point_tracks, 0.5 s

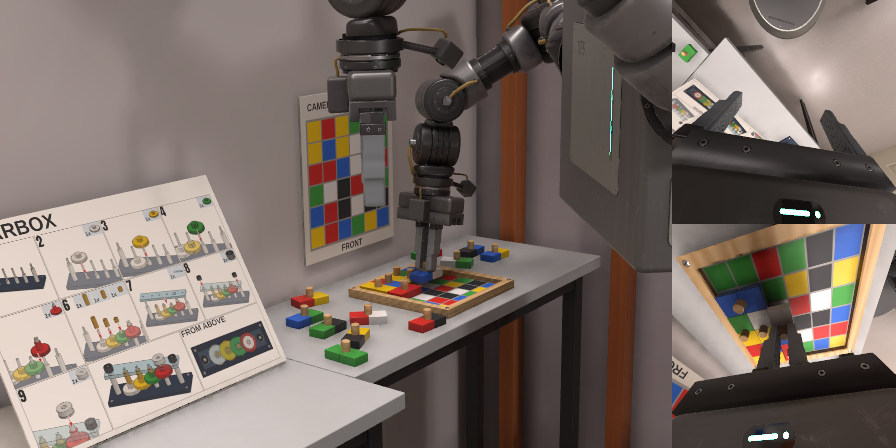R 159 68 1786, -7 99 12, 76 13 -63, 12. L 39 -44 1075, 3 97 23, 0 23 -97, 110. Base. Camera 539, -3 -97 -23
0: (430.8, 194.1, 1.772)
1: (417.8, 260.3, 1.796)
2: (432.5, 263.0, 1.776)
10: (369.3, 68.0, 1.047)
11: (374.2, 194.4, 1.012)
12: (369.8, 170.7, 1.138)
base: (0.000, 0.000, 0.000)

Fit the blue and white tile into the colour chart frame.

0: (428.3, 204.2, 1.776)
1: (413.2, 269.8, 1.802)
2: (432.6, 273.5, 1.776)
10: (369.2, 68.1, 1.047)
11: (374.2, 194.5, 1.012)
12: (369.8, 170.8, 1.138)
